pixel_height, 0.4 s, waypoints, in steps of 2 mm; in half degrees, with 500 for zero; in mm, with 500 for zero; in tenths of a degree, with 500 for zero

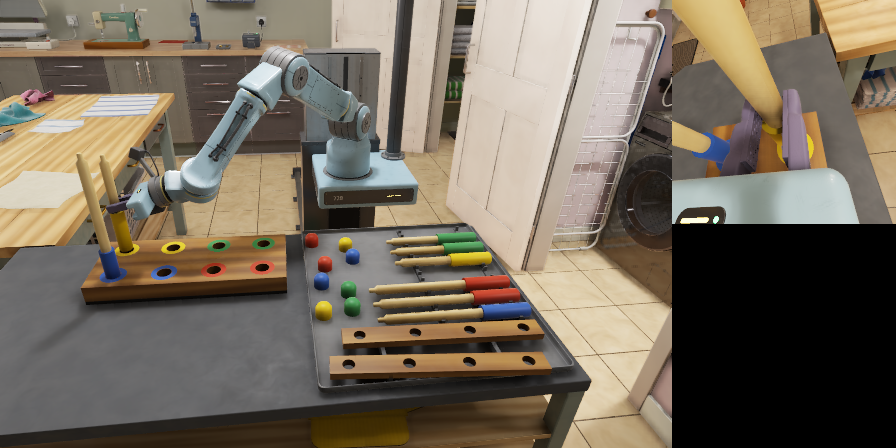R -476 456 885, -96 26 -9, -10 -1 100, 18. Base. Camera 1478, 1 49 87, 100 -1 0

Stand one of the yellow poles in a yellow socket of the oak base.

R118211500500500500482 B500500500
